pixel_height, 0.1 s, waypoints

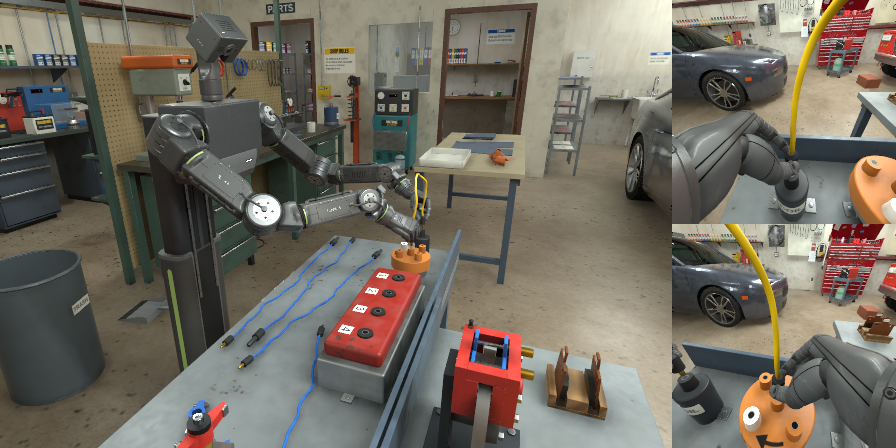R 221 482 1190, 33 78 53, 86 -1 -51, 5, tips 13 27 104, 13 50 105, 5 38 53, -9 36 47, -18 35 43. L 285 479 1346, 4 79 -61, -100 3 -3, 5, tips 14 -26 104, 15 -50 106, 5 -38 53, -8 -36 47, -18 -35 43. Base. Camera 647, -1 35 94, 100 2 0

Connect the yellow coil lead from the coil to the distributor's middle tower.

R410235162500500500495t501518493i503483493m500499501r500500500l500500500 L422217165500500500495t502481493i502518492m500500500r500500500l501501501 B500500500
